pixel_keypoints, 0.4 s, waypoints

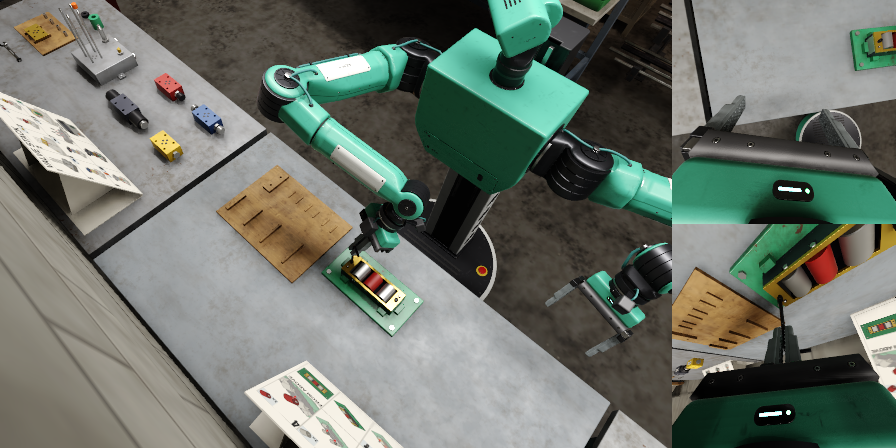R 48 62 1086, -57 56 61, 31 83 -47, 5. L 496 214 919, -47 64 61, -48 -76 44, 110. Base. Camera 1084, 2 -50 -86

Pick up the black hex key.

R549497501515522508522551494 L782604500 B500500500
